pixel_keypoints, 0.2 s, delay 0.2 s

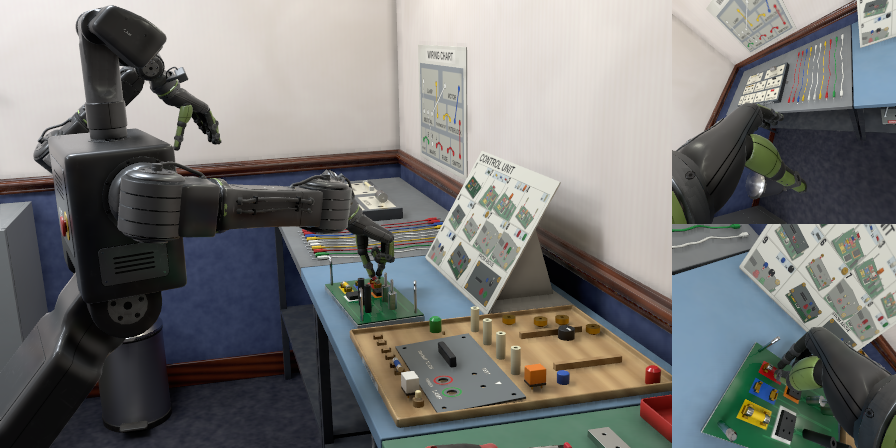R 87 104 1710, 5 98 21, 96 -10 24, 0, tips 15 39 125, 16 55 126, 7 44 75, -10 40 66, -21 39 60. L -338 -198 1878, 4 97 24, -70 20 -68, 96, tips 15 12 123, 21 -106 124, 4 -106 125, -13 -107 122, -28 -104 102. Base. Camera 579, -5 -97 -25

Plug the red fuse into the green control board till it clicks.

R536494501t501513496i502488496m500500497r500500497l501500497 L357303500341382500380373500 B500500500
